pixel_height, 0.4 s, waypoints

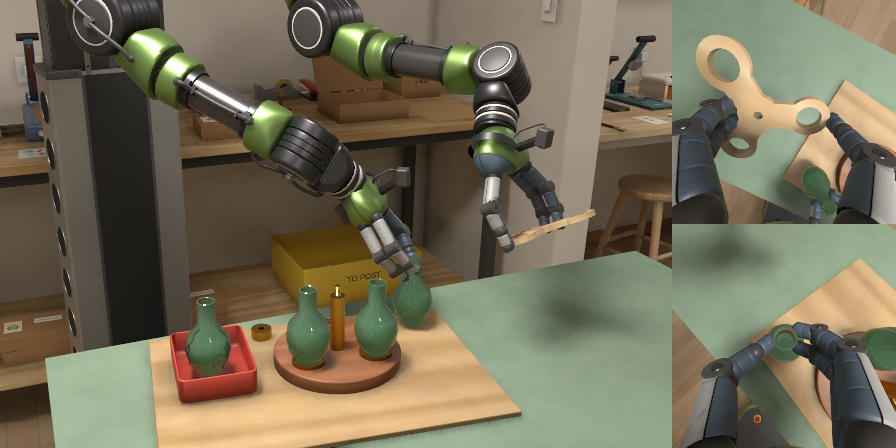R 111 456 1044, 58 78 -23, -32 -5 -95, 16, tips 0 -17 145, 12 17 146, -12 16 146. L 271 387 1003, 35 87 -35, -72 0 -70, 94, tips 0 54 145, 12 -57 147, -12 -57 146. Base. Camera 561, 0 35 94, 100 -1 0

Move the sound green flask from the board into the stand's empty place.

R409259112500500500485t500506498i500495499m500494498 L528230174500500500485t500453491i500541496m500540496 B500500500
